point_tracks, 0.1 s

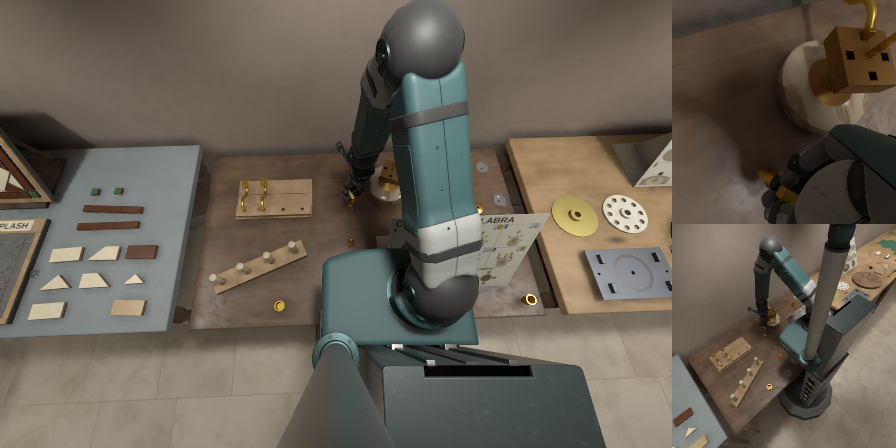R 34 -97 889, -56 50 66, 74 -6 67, 0, tips 16 44 122, 24 51 124, 6 48 124. Base. Head 0 69. Camera 898, 0 -36 -93
0: (367.5, 172.5, 0.809)
1: (342.8, 194.5, 0.882)
2: (347.0, 194.6, 0.896)
3: (0.016, 0.044, 0.122)
4: (0.024, 0.051, 0.124)
5: (0.006, 0.048, 0.124)
base: (0.000, 0.000, 0.000)
head: (0.000, 1.200)

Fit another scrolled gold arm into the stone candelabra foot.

0: (361.9, 175.8, 0.813)
1: (337.9, 197.9, 0.885)
2: (342.2, 197.8, 0.899)
3: (0.017, 0.055, 0.118)
4: (0.022, 0.045, 0.122)
5: (0.005, 0.042, 0.121)
head: (0.000, 1.198)
